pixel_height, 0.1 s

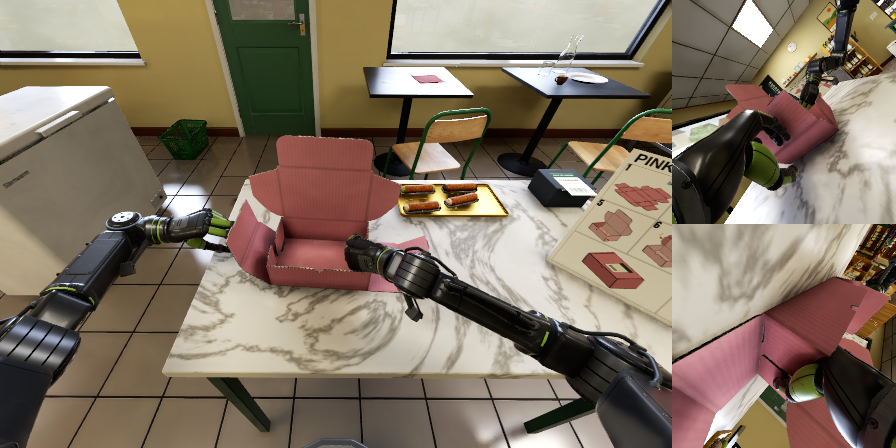R 75 497 448, 16 36 92, -95 32 4, 0, tips 17 38 124, 17 50 125, 7 45 63, -10 43 56, -22 41 51. L -247 480 435, 71 69 16, -70 71 2, 39, tips 15 -19 124, 24 -74 125, 6 -73 125, -10 -40 66, -21 -40 59. Base. Camera 547, 0 69 73, 100 0 0

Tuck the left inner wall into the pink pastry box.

R366246040504499499500t502529486i506472485m500500500r500500500l500500500 L246241073501509498501t500501500i499500500m500500500r500500500l500500499 B500500500
